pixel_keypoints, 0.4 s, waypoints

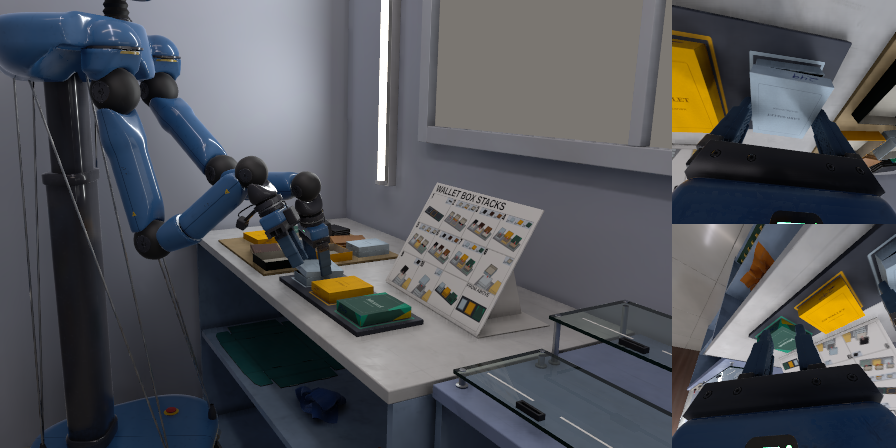R -86 80 1441, 47 88 10, 18 -21 96, 32. L -47 107 1666, 13 90 41, -44 -32 84, 83. Base. Camera 513, 1 -98 -21

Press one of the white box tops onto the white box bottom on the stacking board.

L472499502473551500488569503 B500500500
